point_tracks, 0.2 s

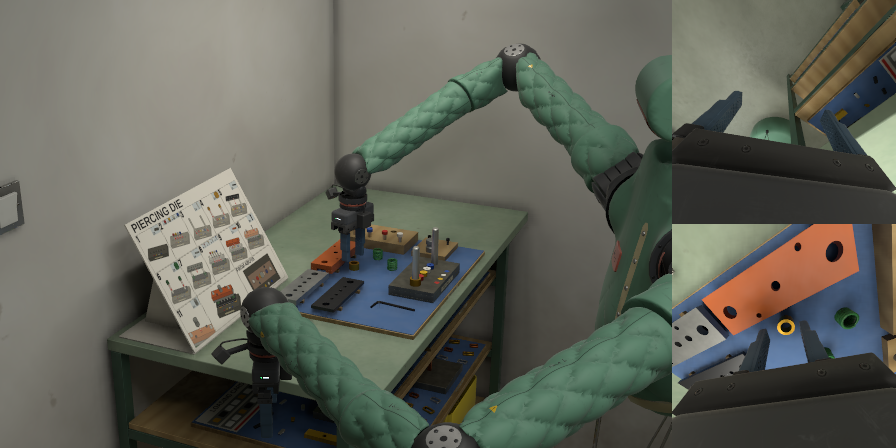R 41 71 2366, 1 93 36, 64 -28 72, 43. L -124 350 1792, 1 94 35, 0 -35 94, 110. Base. Camera 960, 0 -94 -35
0: (351.9, 206.0, 2.323)
1: (343.7, 256.0, 2.344)
2: (359.8, 248.3, 2.389)
10: (266.0, 354.5, 1.750)
11: (270.3, 393.8, 1.853)
12: (265.6, 431.4, 1.731)
base: (0.000, 0.000, 0.000)

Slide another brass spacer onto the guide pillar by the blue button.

0: (352.2, 207.1, 2.324)
1: (344.1, 257.0, 2.344)
2: (360.1, 249.3, 2.389)
10: (265.9, 354.6, 1.750)
11: (270.2, 393.9, 1.853)
12: (265.5, 431.5, 1.732)
